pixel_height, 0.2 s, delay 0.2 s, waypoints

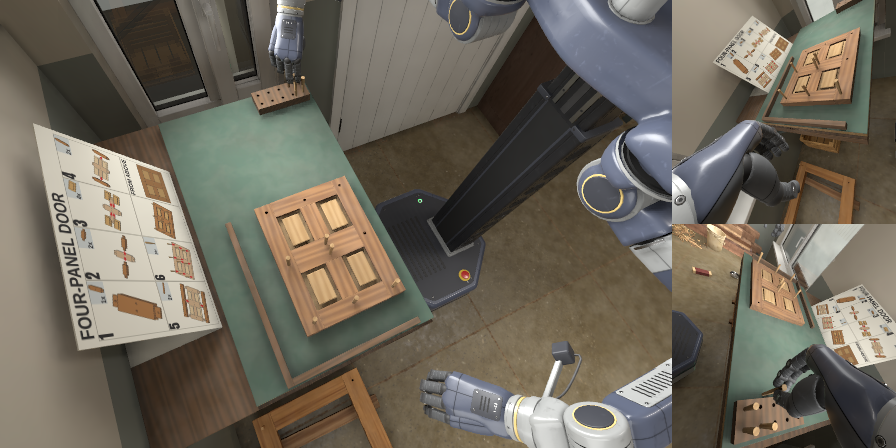R -48 699 702, 0 100 0, -10 0 -100, 1, tips 15 38 124, 24 53 125, 6 54 125, -10 41 62, -22 40 56. L 256 682 -22, 0 100 0, 94 0 -34, 45, tips 14 -17 125, 21 -78 126, 4 -77 126, -13 -78 122, -28 -80 109. Base. Camera 825, 7 92 39, 100 -8 0

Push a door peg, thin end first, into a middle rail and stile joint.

R309098146500498500499t500504498i499498499m500498499r500500498l500500500 L448389143500500501499t500500500i500500500m500500500r500499500l500500500 B501500500
